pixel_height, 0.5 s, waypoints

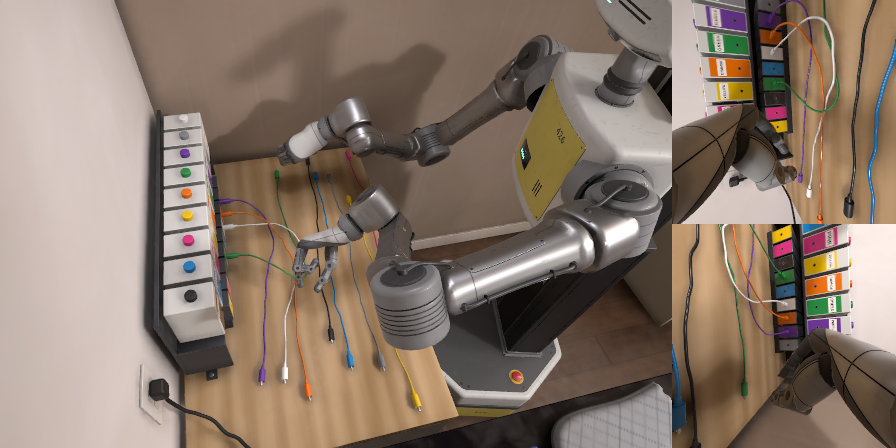R -93 851 882, -46 75 48, -72 0 -69, 11, tips 15 31 134, 16 70 136, 7 47 80, -11 44 71. L -21 866 493, -19 66 -73, 95 -5 -29, 11, tips 15 -31 134, 16 -70 135, 6 -47 81, -10 -43 71. Base. Camera 966, 4 79 61, 100 -4 0

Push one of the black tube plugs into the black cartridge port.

R288156115t500500500i500500500m500500500r500500500 L327309086512460504500t500500500i501500500m500500500r500500499 B500500500
